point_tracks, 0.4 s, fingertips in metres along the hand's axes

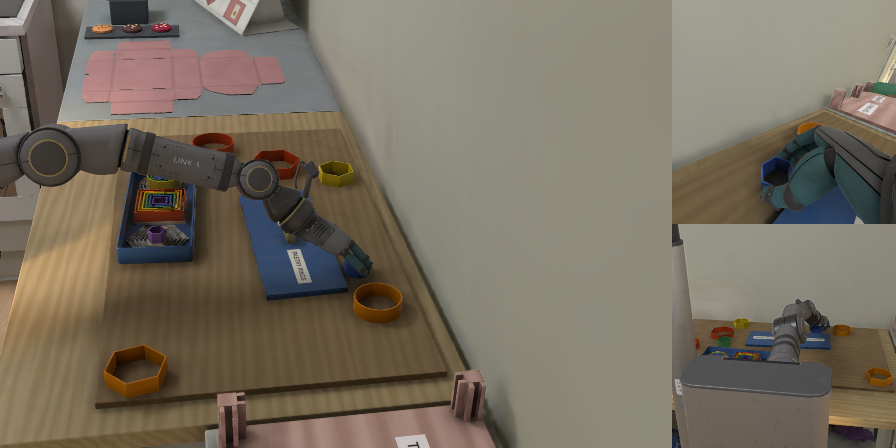R 34 61 1428, 47 51 72, 60 42 -69, 35, tips 13 16 104, 18 63 105, 3 63 105. Base. Camera 1661, 3 -87 -50
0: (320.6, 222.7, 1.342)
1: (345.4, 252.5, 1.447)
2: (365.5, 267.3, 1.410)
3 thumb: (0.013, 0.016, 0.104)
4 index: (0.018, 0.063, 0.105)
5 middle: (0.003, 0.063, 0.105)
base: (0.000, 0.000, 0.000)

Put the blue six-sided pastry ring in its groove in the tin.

0: (319.2, 207.0, 1.329)
1: (347.1, 240.3, 1.429)
2: (361.7, 250.7, 1.402)
3 thumb: (0.014, 0.026, 0.103)
4 index: (0.018, 0.055, 0.104)
5 middle: (0.003, 0.058, 0.104)
